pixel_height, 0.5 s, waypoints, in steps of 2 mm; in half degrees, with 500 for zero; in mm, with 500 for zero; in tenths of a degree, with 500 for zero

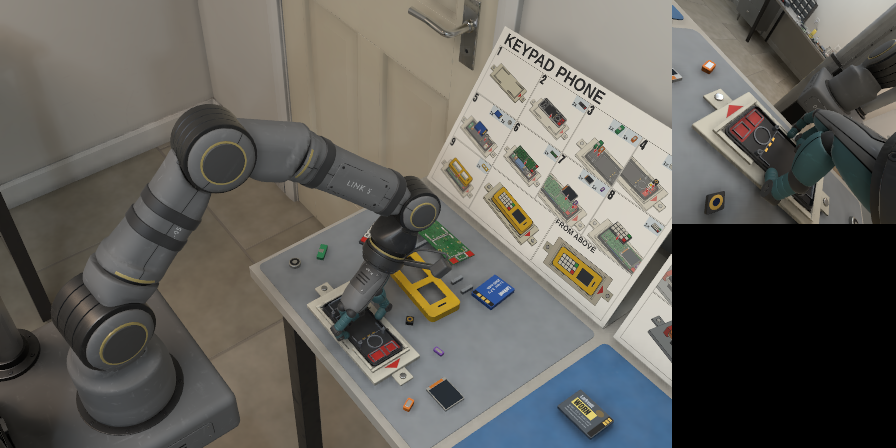R 12 979 741, 3 100 -1, -81 2 -59, 33, tips 13 8 93, 13 71 92, 5 38 53. Base. Camera 1843, -2 71 70, 100 3 0

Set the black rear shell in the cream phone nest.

R361326433500500500505t500497504i500504505m500500500 B500500500
